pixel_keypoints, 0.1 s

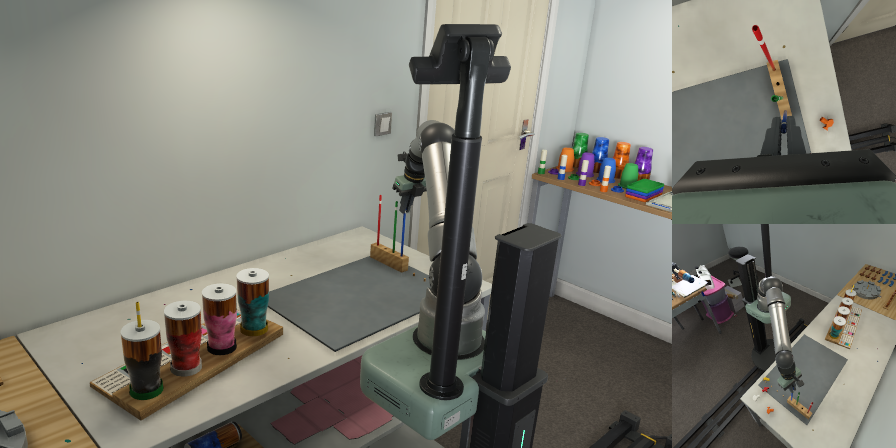R 225 -51 2149, -17 80 58, 86 -17 48, 7. Base. Camera 986, 2 -93 -38

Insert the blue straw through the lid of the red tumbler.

R576424497565470499570468496
